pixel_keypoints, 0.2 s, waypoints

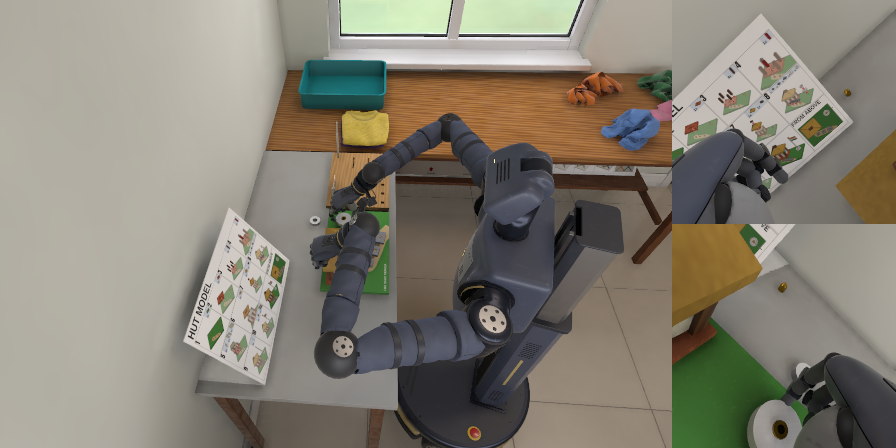R 24 -20 1509, 3 64 77, -100 9 -3, 34, tips 15 11 125, 15 76 125, 6 45 62, -10 43 55, -22 42 51. L -25 105 1187, 3 64 77, 98 14 -16, 27, tips 14 -17 124, 15 -76 126, 6 -43 74, -10 -40 66, -21 -40 59. Base. Camera 1187, -4 -64 -77

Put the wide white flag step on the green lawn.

R505458504511491503500493504t501513499i501488498m500500500r500499500l501500500 L488515500500556499481553500t500501500i500500500m500500500r500500500l500500500 B500500500
